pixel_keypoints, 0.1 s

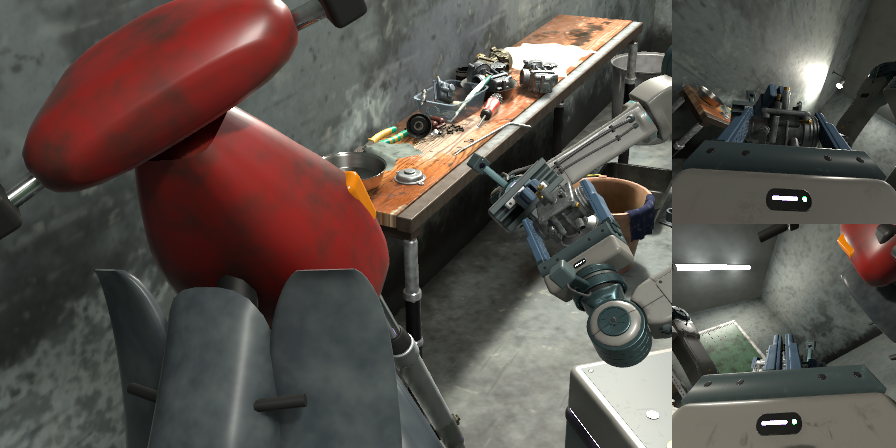R 276 -47 1333, -8 -5 -100, -70 71 3, 4. L 310 -21 1322, -22 -76 61, 73 -55 -42, 87. Camera 1264, -5 -90 -44

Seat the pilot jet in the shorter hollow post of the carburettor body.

R687462501700443501691458501 L753577500749446501693503498
